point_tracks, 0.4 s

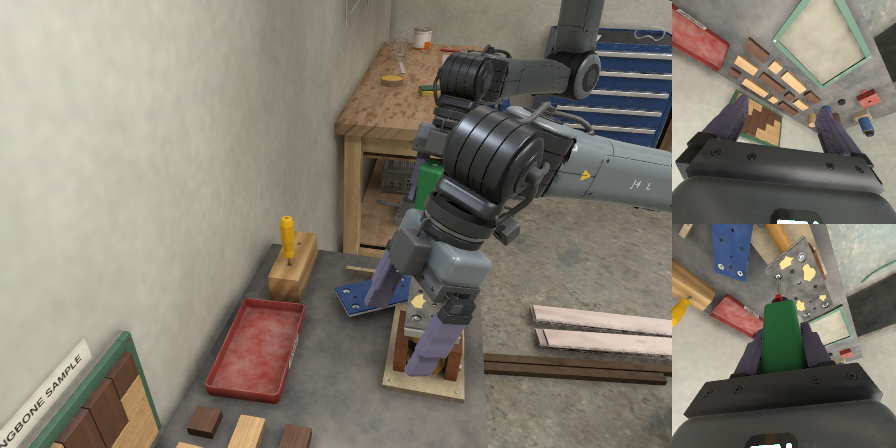R 163 -45 821, -23 94 25, 79 33 -51, 46. L 68 113 509, -35 84 41, 34 52 -79, 94. Base. Camera 1564, 0 -84 -55
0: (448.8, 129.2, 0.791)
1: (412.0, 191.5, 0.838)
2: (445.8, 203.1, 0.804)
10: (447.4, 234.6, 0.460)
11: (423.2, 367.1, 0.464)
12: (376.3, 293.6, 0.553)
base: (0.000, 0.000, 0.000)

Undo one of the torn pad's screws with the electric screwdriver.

0: (448.2, 132.9, 0.795)
1: (414.1, 195.4, 0.840)
2: (442.7, 205.4, 0.812)
10: (447.8, 234.6, 0.460)
11: (423.6, 367.2, 0.464)
12: (376.6, 293.7, 0.554)
